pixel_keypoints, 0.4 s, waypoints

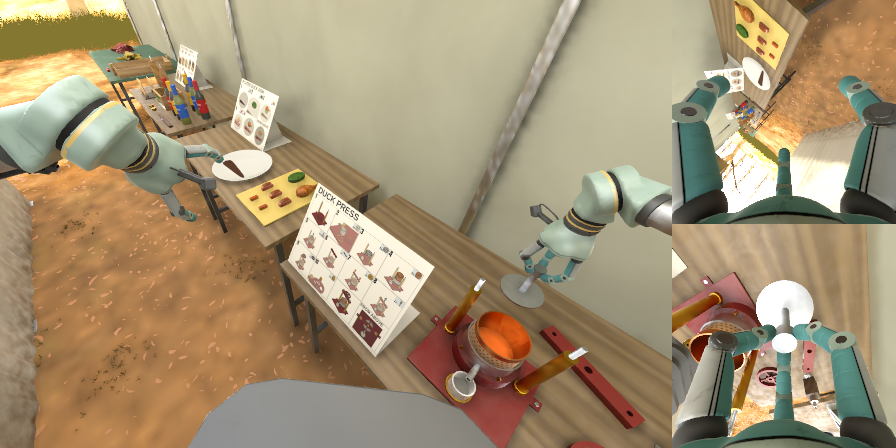R 490 111 634, 0 71 70, 97 18 -18, 22, tips 0 -19 145, 17 10 146, -16 9 145. L -293 -87 515, -11 8 99, 15 99 -6, 130, tips 0 74 147, 63 -36 147, -63 -36 147. Base. Head 6 44. Camera 738, 0 -72 -70

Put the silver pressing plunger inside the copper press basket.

R746507334702566355716568359t500517491i479487487m520488487 L314402502355491500346375504t500501500i500500500m500500500 B500500501 E500500
